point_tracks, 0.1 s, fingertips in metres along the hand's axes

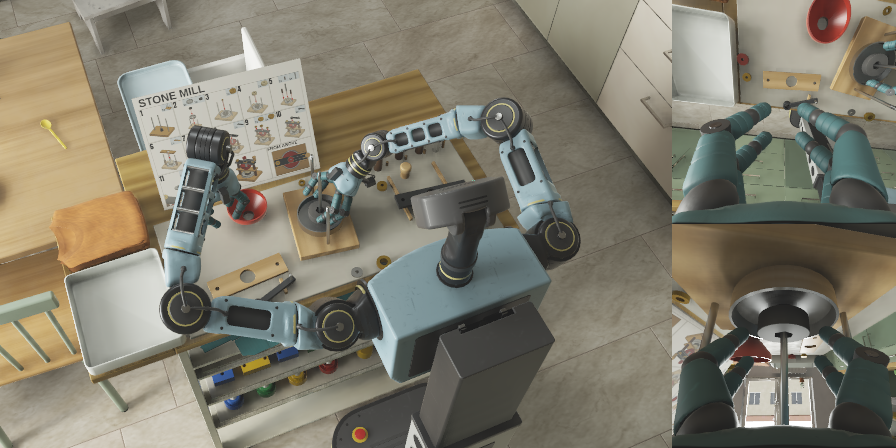R -40 -44 1904, -63 62 47, 39 77 -51, 73, tips 19 -44 131, 19 44 131, -19 44 131, -19 -44 131. L -238 -25 1634, 0 55 83, 87 -41 27, 26, tips 18 22 131, 19 -21 131, -19 -22 131, -19 21 131. Base. Camera 1649, 1 -55 -83
0: (349.9, 172.8, 1.848)
1: (311.6, 190.7, 1.927)
2: (325.8, 219.4, 1.880)
3 thumb: (0.019, -0.044, 0.131)
4 index: (0.019, 0.044, 0.131)
5 middle: (-0.019, 0.044, 0.131)
6 ring: (-0.019, -0.044, 0.131)
10: (214.3, 176.8, 1.534)
11: (231.7, 206.8, 1.640)
12: (211.6, 215.7, 1.628)
13 thumb: (0.018, 0.022, 0.131)
14 index: (0.019, -0.021, 0.131)
15 middle: (-0.019, -0.022, 0.131)
16 ring: (-0.019, 0.021, 0.131)
base: (0.000, 0.000, 0.000)

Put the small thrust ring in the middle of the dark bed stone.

0: (364.3, 163.1, 1.843)
1: (325.7, 182.8, 1.922)
2: (341.9, 210.9, 1.876)
4 index: (0.019, 0.045, 0.131)
10: (225.0, 164.8, 1.561)
11: (240.3, 193.2, 1.670)
12: (223.9, 206.3, 1.652)
13 thumb: (0.019, 0.022, 0.132)
15 middle: (-0.019, -0.022, 0.132)
16 ring: (-0.019, 0.022, 0.131)
